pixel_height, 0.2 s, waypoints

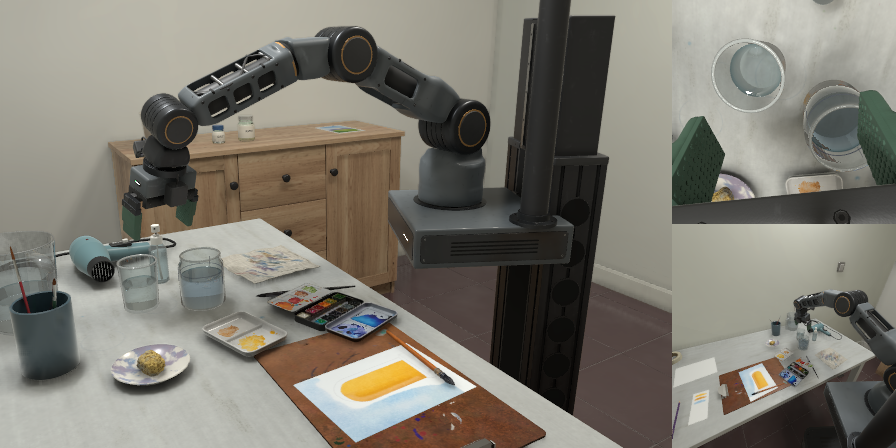R -309 310 981, -23 95 19, 65 1 76, 94. Camera 469, 0 31 95, 100 0 0

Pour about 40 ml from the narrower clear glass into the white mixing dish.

R147226149502481502500
